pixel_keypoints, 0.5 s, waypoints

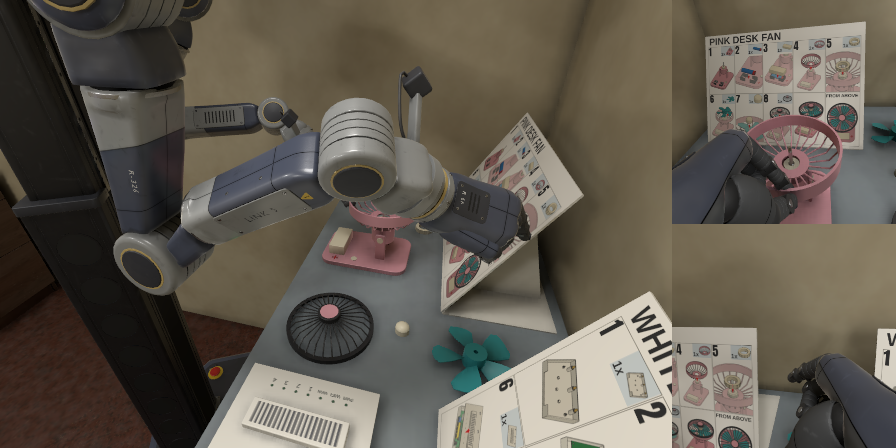R 184 3 455, 28 29 92, 92 18 -34, 72, tips 15 -12 123, 15 106 124, 6 44 75, -10 40 66, -21 39 60. L 28 -50 733, 22 97 3, -97 22 -7, 0, tips 15 -41 124, 17 -52 125, 6 -45 63, -10 -43 56, -22 -42 51. Base. Camera 490, -3 -84 -54

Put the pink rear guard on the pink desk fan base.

R650453499604494498674511502t500500500i500500500m500499501r500500500l500500501 L500384504508469505517466505t506475488i505526486m500500500r500501500l501500500 B500500500
